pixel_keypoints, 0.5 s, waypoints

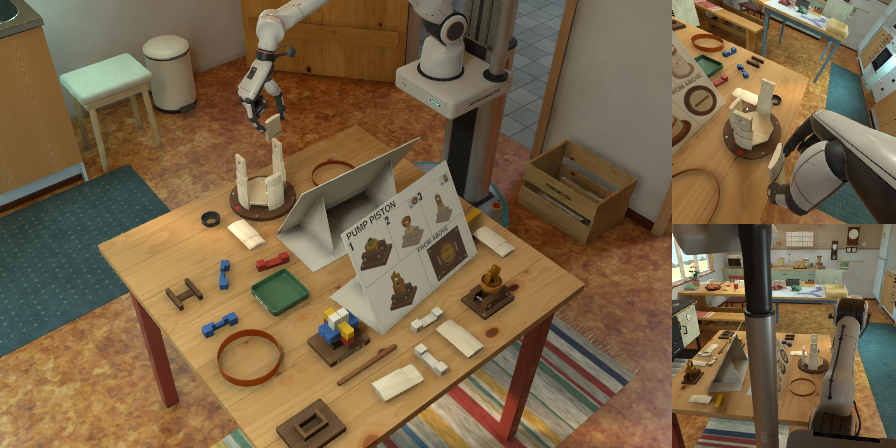R -206 -327 2249, 32 73 60, -78 56 -27, 32, tips 21 30 176, 23 103 178, 9 64 89, -14 61 80, -31 59 72. Base. Camera 1464, 0 -74 -68

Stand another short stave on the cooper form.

R394335507413384490404392489t503532492i503468491m500499500r500500500l501500500 B500500500
